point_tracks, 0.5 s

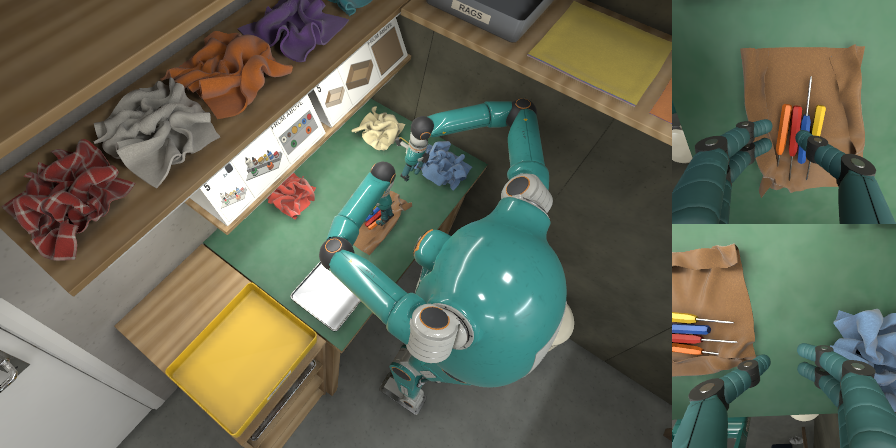R 263 -178 1660, -2 51 86, 62 -67 41, 29, tips 0 -24 145, 12 23 147, -12 22 147. L 135 -29 1583, -1 50 86, -72 -61 34, 25, tips 0 21 146, 12 -21 147, -12 -21 147. Base. Camera 1422, 1 -51 -86
0: (415.3, 150.7, 1.557)
1: (405.8, 176.9, 1.650)
2: (413.5, 168.2, 1.671)
3: (0.000, -0.024, 0.145)
4: (0.012, 0.023, 0.147)
5: (-0.012, 0.022, 0.147)
10: (378.4, 194.5, 1.480)
11: (370.1, 210.3, 1.591)
12: (380.1, 218.4, 1.575)
13: (0.000, 0.021, 0.146)
14: (0.012, -0.021, 0.147)
15: (-0.012, -0.021, 0.147)
base: (0.000, 0.000, 0.000)

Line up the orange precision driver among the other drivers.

0: (415.2, 150.7, 1.557)
1: (405.7, 176.9, 1.650)
2: (413.4, 168.2, 1.671)
3: (0.000, -0.023, 0.145)
10: (377.3, 203.3, 1.505)
11: (370.7, 219.8, 1.613)
12: (377.8, 225.4, 1.602)
13: (0.000, 0.013, 0.144)
14: (0.012, -0.013, 0.145)
15: (-0.012, -0.013, 0.145)
